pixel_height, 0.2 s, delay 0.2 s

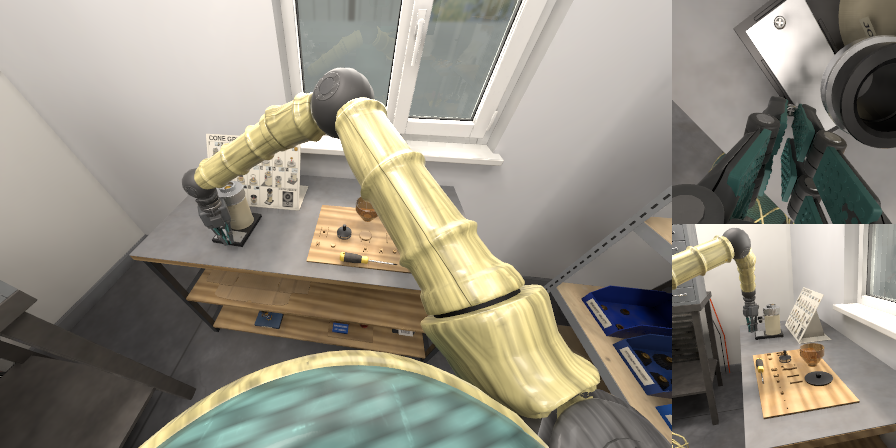R -395 602 545, 0 100 0, 88 0 48, 8. Camera 667, 0 70 71, 100 0 0

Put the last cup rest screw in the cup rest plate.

R230235063500500500499
